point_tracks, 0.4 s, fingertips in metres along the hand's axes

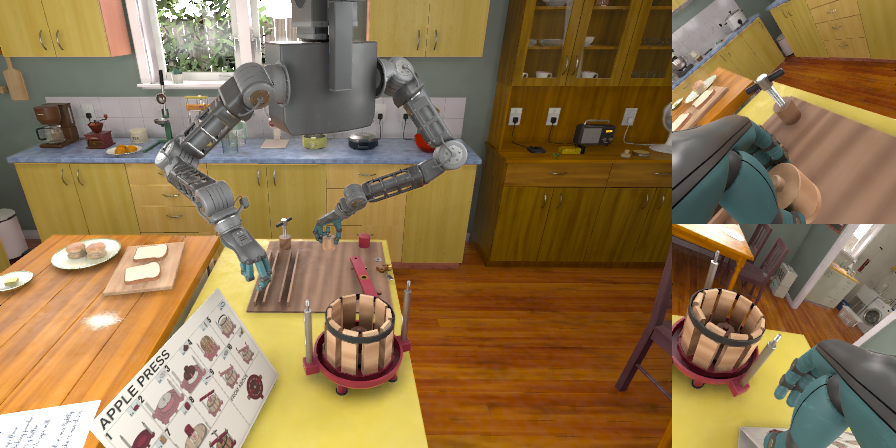R -200 139 1022, 1 90 43, 75 28 -60, 36, tips 15 21 124, 24 72 126, 6 73 125, -10 40 66. L -28 61 1565, 0 90 44, 94 15 -30, 40, tips 15 -19 124, 24 -74 126, 7 -73 125, -10 -41 57. Base. Camera 1692, 0 -90 -44
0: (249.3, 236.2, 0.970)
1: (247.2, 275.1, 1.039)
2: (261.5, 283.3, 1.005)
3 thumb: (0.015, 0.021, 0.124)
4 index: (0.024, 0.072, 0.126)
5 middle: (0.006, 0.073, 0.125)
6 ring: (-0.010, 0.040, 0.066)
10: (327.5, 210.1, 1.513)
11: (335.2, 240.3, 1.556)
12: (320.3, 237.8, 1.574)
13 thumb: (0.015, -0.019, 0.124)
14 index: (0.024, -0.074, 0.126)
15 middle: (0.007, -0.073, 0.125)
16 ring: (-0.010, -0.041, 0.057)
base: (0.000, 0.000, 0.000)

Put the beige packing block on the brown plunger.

0: (249.4, 236.1, 0.970)
1: (247.3, 275.1, 1.039)
2: (261.6, 283.3, 1.005)
3 thumb: (0.015, 0.021, 0.125)
4 index: (0.024, 0.071, 0.125)
5 middle: (0.006, 0.072, 0.125)
6 ring: (-0.010, 0.041, 0.066)
10: (331.8, 212.8, 1.400)
11: (338.3, 244.1, 1.452)
12: (325.5, 243.6, 1.454)
13 thumb: (0.017, -0.040, 0.119)
14 index: (0.023, -0.062, 0.124)
15 middle: (0.006, -0.062, 0.122)
16 ring: (-0.010, -0.041, 0.056)
